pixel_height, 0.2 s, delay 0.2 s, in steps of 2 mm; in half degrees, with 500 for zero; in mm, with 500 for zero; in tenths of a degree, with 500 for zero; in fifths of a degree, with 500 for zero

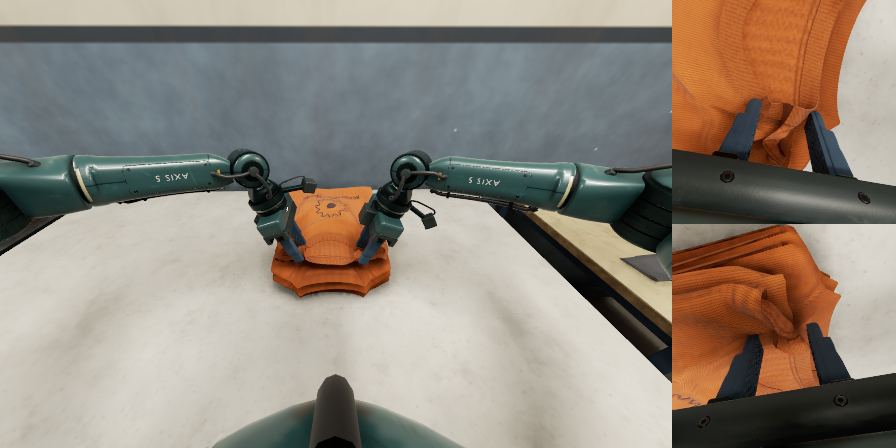R 62 362 366, -34 94 -2, 2 -1 -100, 43. L -85 360 371, 34 94 0, 1 0 -100, 43. Base. Head 0 38. Camera 1251, 0 61 79, 100 0 0

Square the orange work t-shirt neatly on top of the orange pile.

R362251444501500500485 L298248446500499500487 B500500500
